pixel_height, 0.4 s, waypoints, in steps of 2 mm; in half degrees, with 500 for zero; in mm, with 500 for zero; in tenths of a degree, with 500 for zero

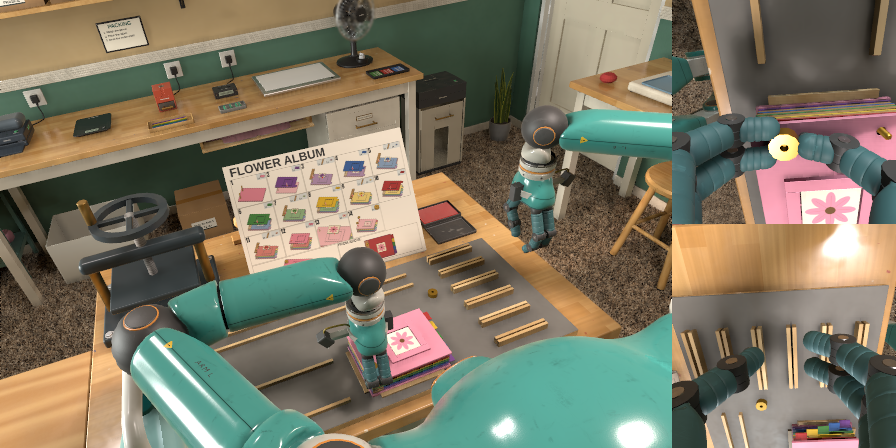R 310 610 745, -1 100 1, 34 1 -94, 30, tips 0 -24 145, 12 23 146, -12 23 147. L -7 705 526, 1 100 1, -23 0 97, 11, tips 0 17 129, 12 -11 130, -12 -12 130. Base. Camera 1638, -6 59 81, 100 10 0

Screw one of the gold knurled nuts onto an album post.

R523236514500500500501t500500500i500500500m500500500 L371370467501604502489t500494497i500505498m500505498 B500500500
